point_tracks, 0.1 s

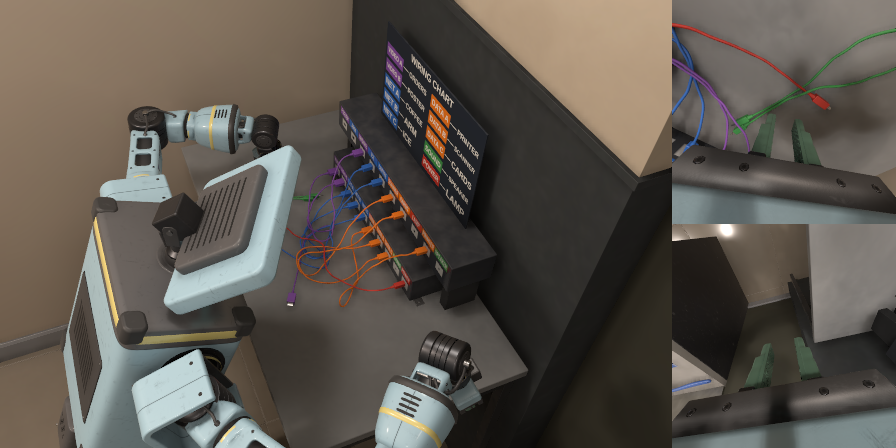R 250 336 1264, 31 54 78, -37 -69 62, 30. L -173 -125 1906, 8 59 80, -74 -50 45, 24. Base. Camera 1388, 1 -68 -74
0: (452.5, 373.2, 1.170)
1: (469.2, 406.1, 1.248)
2: (456.6, 384.2, 1.279)
10: (269.9, 153.0, 1.809)
11: (271.3, 177.1, 1.915)
12: (281.7, 184.2, 1.896)
base: (0.000, 0.000, 0.000)

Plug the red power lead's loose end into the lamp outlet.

0: (452.6, 373.2, 1.170)
1: (469.2, 406.2, 1.248)
2: (456.7, 384.3, 1.279)
10: (275.2, 152.9, 1.812)
11: (277.2, 177.9, 1.916)
12: (284.0, 187.0, 1.891)
